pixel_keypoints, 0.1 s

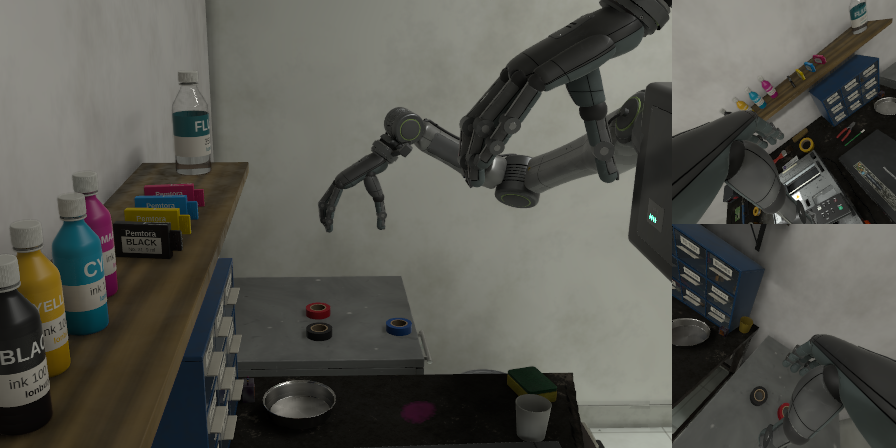R 43 0 1736, 1 98 22, -100 3 -9, 100, tips 18 -3 148, 25 115 150, 5 114 149, -15 116 145, -32 113 127. L 208 -57 780, 0 95 31, 100 0 -3, 114, tips 18 13 147, 25 -124 148, 5 -124 149, -15 -125 145, -33 -123 122. Camera 811, 0 -95 -31

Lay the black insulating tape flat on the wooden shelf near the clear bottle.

R505463511528540511479540512i500499499m500500500r500500500l499503498 L711236500
